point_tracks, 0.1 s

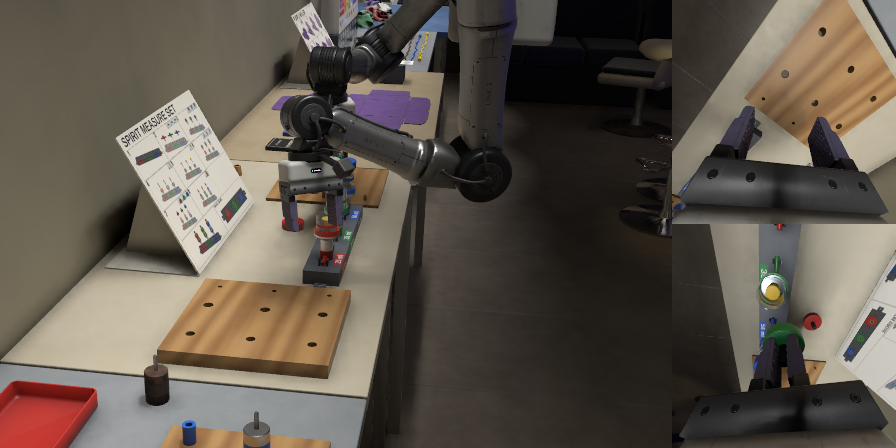R -13 -153 1784, -2 93 36, -99 4 -16, 11. L -38 -6 1459, 6 98 17, -91 13 -39, 67. Base. Camera 701, 2 -93 -36
0: (329.5, 90.8, 1.741)
1: (335.9, 148.4, 1.787)
2: (321.0, 148.8, 1.782)
10: (307.5, 148.1, 1.438)
11: (288.3, 222.8, 1.442)
12: (336.1, 216.2, 1.475)
base: (0.000, 0.000, 0.000)

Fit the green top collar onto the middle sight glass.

0: (336.0, 102.7, 1.714)
1: (339.6, 160.8, 1.759)
2: (329.9, 161.2, 1.755)
10: (307.5, 148.0, 1.438)
11: (288.4, 222.7, 1.442)
12: (336.2, 216.1, 1.475)
